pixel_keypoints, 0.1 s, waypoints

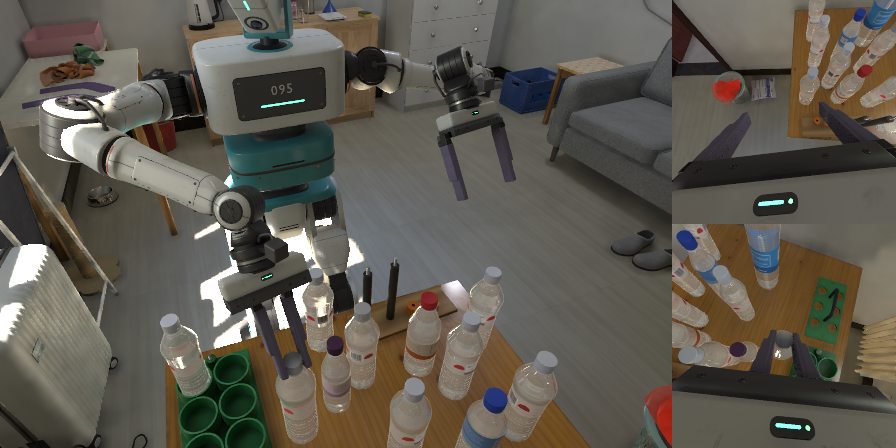R -67 220 645, 29 94 16, -87 33 -38, 29. L 321 -83 880, 30 95 11, -87 32 -37, 128. Base. Camera 1496, -2 -78 -62

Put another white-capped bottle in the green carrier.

R401573477430681465417688484 L633358500
